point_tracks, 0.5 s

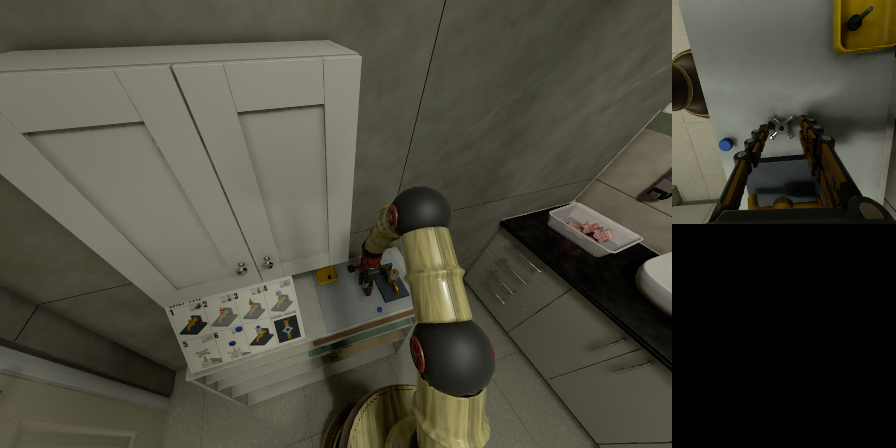R 137 286 1021, 0 72 70, -23 -68 70, 50. Camera 965, 0 -71 -70
0: (367.9, 270.9, 0.938)
1: (367.7, 292.7, 0.997)
2: (362.7, 279.2, 1.046)

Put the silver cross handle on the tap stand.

0: (367.7, 272.4, 0.946)
1: (366.6, 291.7, 1.013)
2: (363.3, 282.7, 1.046)
